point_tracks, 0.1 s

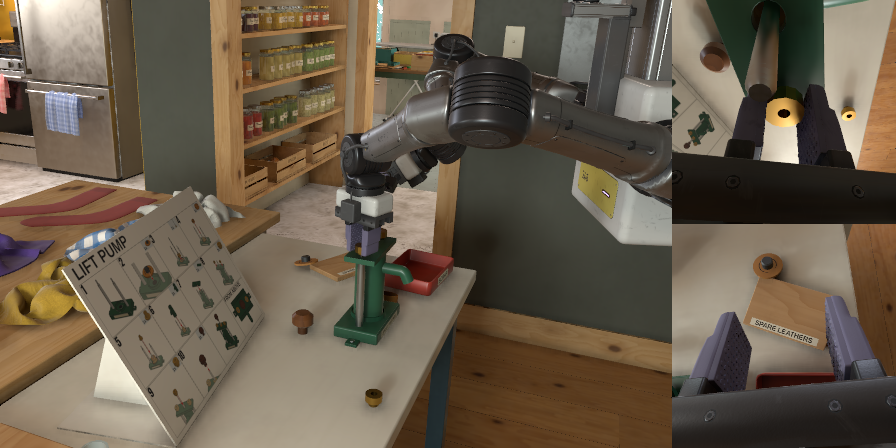R 106 -97 1488, -75 46 48, 37 -30 88, 57. L 49 39 1198, -2 94 33, 74 24 -63, 25. Base. Camera 617, 3 -94 -33
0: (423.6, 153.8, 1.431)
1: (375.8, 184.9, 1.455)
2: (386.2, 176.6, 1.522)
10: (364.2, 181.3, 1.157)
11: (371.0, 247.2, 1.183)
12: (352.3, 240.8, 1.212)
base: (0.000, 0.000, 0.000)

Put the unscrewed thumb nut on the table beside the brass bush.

0: (423.7, 153.8, 1.431)
1: (375.8, 184.9, 1.454)
2: (386.2, 176.7, 1.522)
10: (364.2, 181.0, 1.157)
11: (366.9, 244.2, 1.195)
12: (356.3, 243.1, 1.199)
